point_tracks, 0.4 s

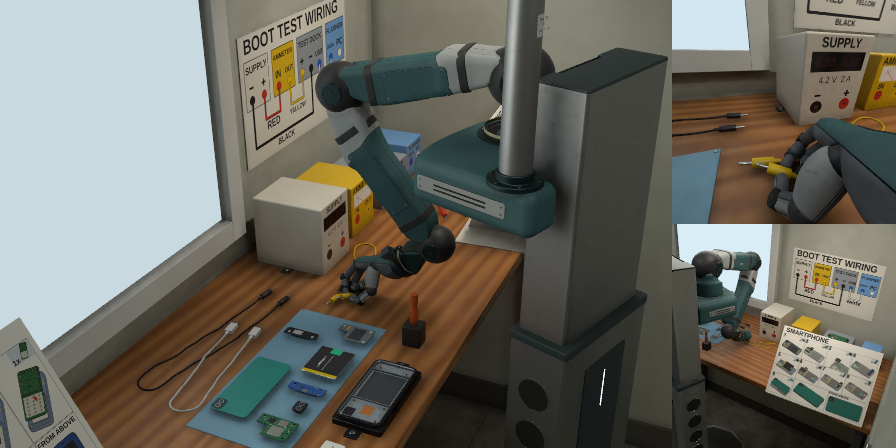R 22 160 1781, -55 83 11, -44 -40 80, 1, tips 17 35 105, 19 57 108, 6 44 66. Base. Camera 1755, -4 -89 -45
0: (377.6, 252.1, 1.768)
1: (348.0, 302.1, 1.772)
2: (343.5, 297.4, 1.789)
3: (0.017, 0.035, 0.105)
4: (0.019, 0.057, 0.108)
5: (0.006, 0.044, 0.066)
base: (0.000, 0.000, 0.000)

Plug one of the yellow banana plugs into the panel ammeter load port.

0: (381.6, 255.9, 1.771)
1: (347.8, 303.0, 1.774)
2: (343.9, 298.4, 1.790)
3: (0.018, 0.036, 0.105)
4: (0.019, 0.054, 0.106)
5: (0.006, 0.044, 0.067)
